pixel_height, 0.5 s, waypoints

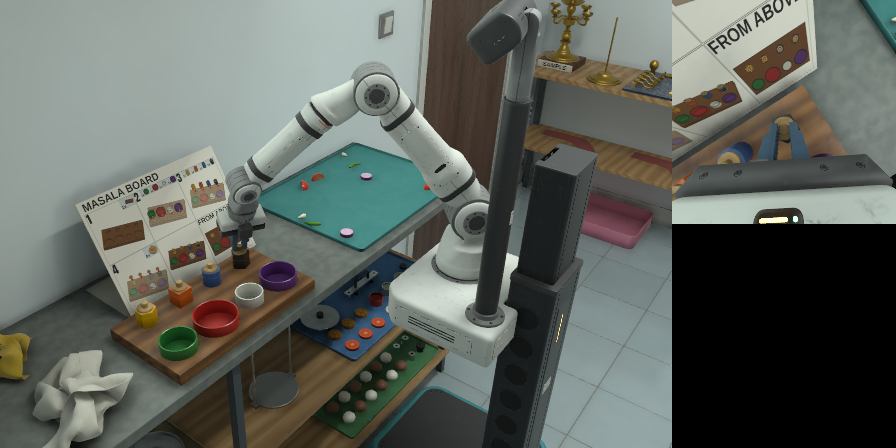R -241 948 1460, -15 94 32, 91 0 41, 15. Base. Camera 1043, 0 52 86, 100 -1 0

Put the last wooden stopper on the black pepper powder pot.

R238244095500499499512 B500500500
